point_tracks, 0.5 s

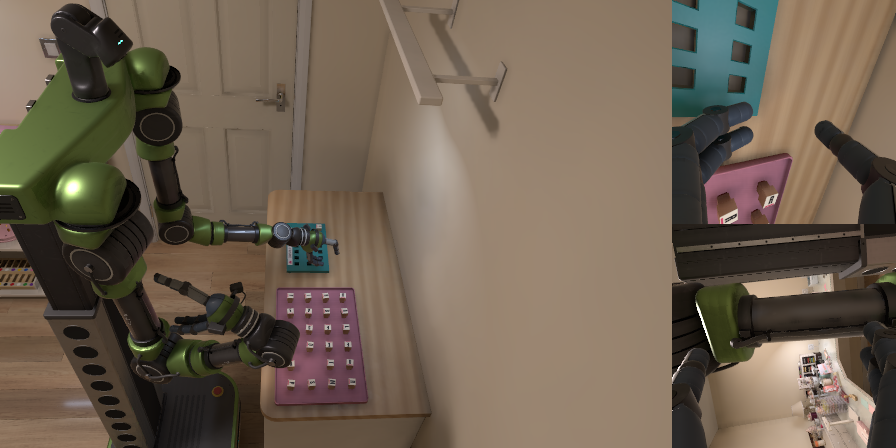R -335 161 988, -97 -14 17, 1 74 67, 126, tips 0 -75 146, 12 74 147, -12 74 147. L -30 119 1796, 46 52 72, 85 -49 -20, 52, tips 0 35 146, 12 -34 146, -12 -34 146. Base. Camera 1410, 10 -72 -69
0: (225.2, 312.7, 0.968)
1: (160.8, 278.5, 0.939)
2: (177.9, 324.0, 1.037)
3: (0.000, -0.075, 0.146)
4: (0.012, 0.074, 0.147)
5: (-0.012, 0.074, 0.147)
10: (310.8, 239.3, 1.709)
11: (335.3, 250.7, 1.789)
12: (318.7, 259.9, 1.803)
13: (0.000, 0.035, 0.146)
14: (0.012, -0.034, 0.146)
15: (-0.012, -0.034, 0.146)
base: (0.000, 0.000, 0.000)

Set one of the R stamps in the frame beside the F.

0: (225.2, 312.7, 0.968)
1: (160.9, 278.4, 0.939)
2: (177.9, 323.9, 1.037)
10: (299.5, 267.3, 1.607)
11: (325.6, 277.8, 1.688)
12: (308.4, 288.6, 1.698)
13: (0.000, 0.035, 0.145)
14: (0.012, -0.035, 0.146)
